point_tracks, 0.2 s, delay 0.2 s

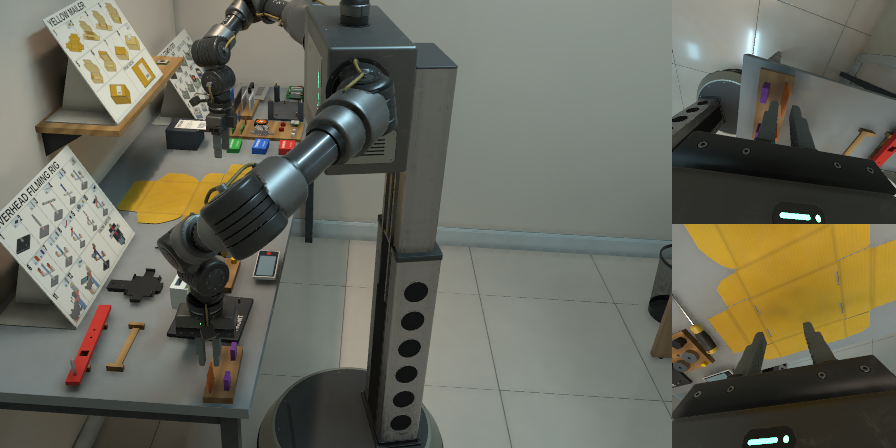R -332 -217 1971, -4 87 50, 20 -48 85, 53. L -251 267 1343, -4 86 50, -100 -4 -1, 17. Base. Camera 1002, 4 -86 -50
0: (219.0, 109.5, 1.911)
1: (216.7, 153.5, 1.940)
2: (225.2, 143.8, 2.002)
10: (205.1, 309.2, 1.283)
11: (199.3, 357.3, 1.342)
12: (218.0, 358.0, 1.343)
base: (0.000, 0.000, 0.000)

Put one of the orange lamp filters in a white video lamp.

0: (219.1, 109.5, 1.912)
1: (216.8, 153.5, 1.940)
2: (225.3, 143.8, 2.002)
10: (205.2, 310.6, 1.284)
11: (199.4, 358.6, 1.344)
12: (218.1, 359.2, 1.344)
